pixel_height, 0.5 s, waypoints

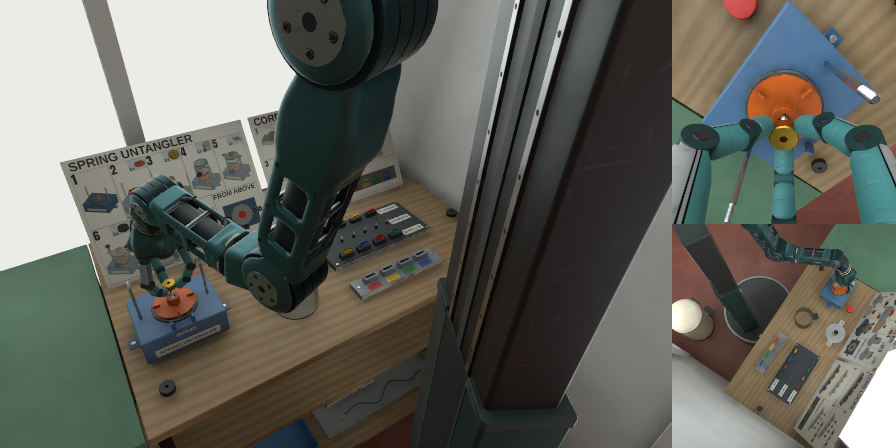R -330 635 652, -1 100 0, 68 0 -74, 21, tips 0 -19 152, 17 10 152, -16 9 153. Base. Camera 759, 0 60 80, 100 0 0

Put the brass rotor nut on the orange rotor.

R168287111500500499485t500506497i493494496m508494496 B500500500
